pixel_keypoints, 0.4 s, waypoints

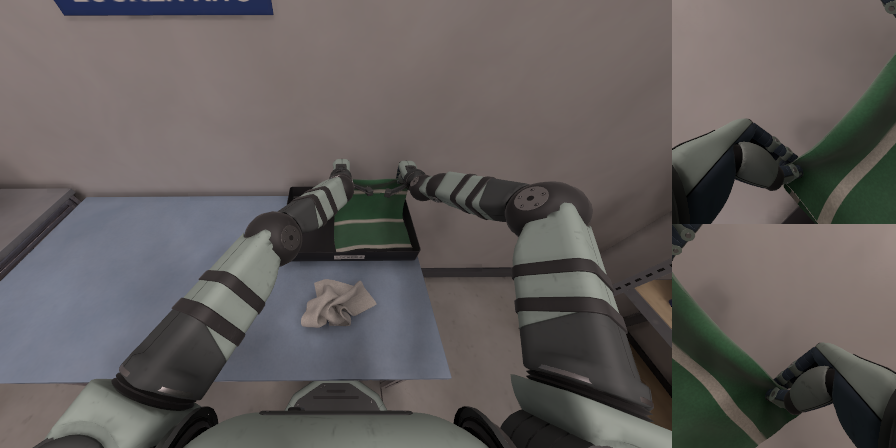R 220 -162 788, -1 17 99, 0 -99 17, 2, tips 12 27 105, 14 42 105, 3 41 106, -10 38 102. L 27 -168 789, 0 16 99, 0 99 -16, 1, tips 12 -26 105, 16 -40 105, 3 -40 106, -11 -39 103. Base. Head 0 50. Camera 1467, 0 -64 -77

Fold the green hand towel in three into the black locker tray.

R571408502561432503561428501t502517494i503490496m500496497r500501500 L507405500506430501506426499t502483495i500510496m501506497r500500500 B500500500
